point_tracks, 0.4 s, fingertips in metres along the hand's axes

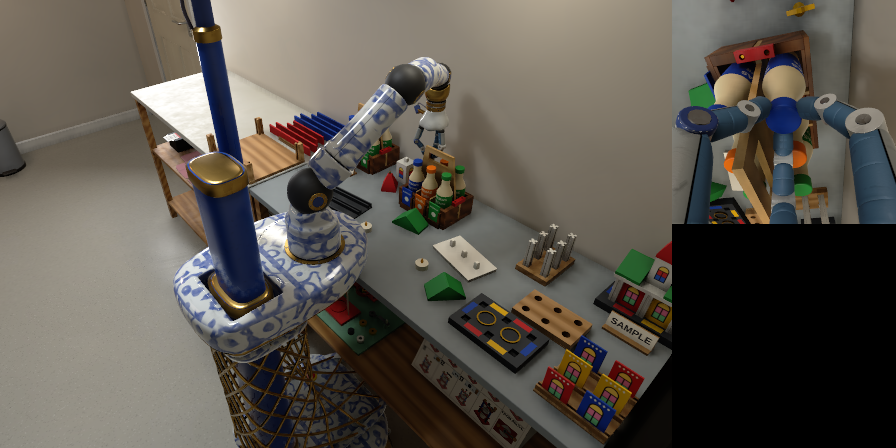R 312 -237 1560, 4 80 60, 100 -1 -5, 23, tips 0 -20 146, 17 10 146, -17 9 146. Base. Camera 947, -4 -80 -60
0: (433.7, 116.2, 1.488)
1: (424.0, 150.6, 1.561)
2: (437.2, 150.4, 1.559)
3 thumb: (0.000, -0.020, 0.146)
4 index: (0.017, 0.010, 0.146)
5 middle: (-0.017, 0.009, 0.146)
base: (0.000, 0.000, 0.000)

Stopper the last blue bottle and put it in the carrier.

0: (433.3, 119.1, 1.493)
1: (422.8, 153.2, 1.567)
2: (437.5, 153.0, 1.564)
3 thumb: (0.000, -0.023, 0.146)
4 index: (0.019, 0.011, 0.146)
5 middle: (-0.019, 0.011, 0.146)
